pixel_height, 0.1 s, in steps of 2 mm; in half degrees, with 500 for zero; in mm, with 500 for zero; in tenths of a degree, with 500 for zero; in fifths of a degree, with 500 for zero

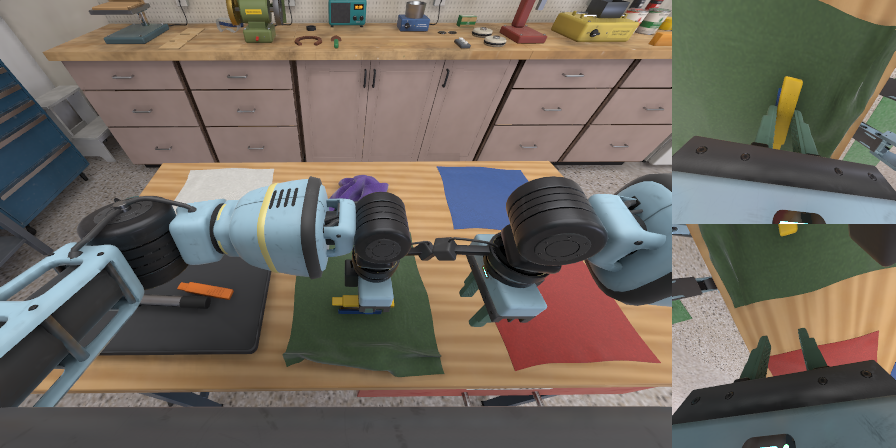R 225 409 181, 1 100 0, 1 0 100, 40. L 60 463 217, 1 100 0, -1 0 -100, 21. Base. Head 0 49. Camera 1359, 0 75 66, 100 0 0

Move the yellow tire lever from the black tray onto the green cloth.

R472305475 L367299446500500500479 B500500500
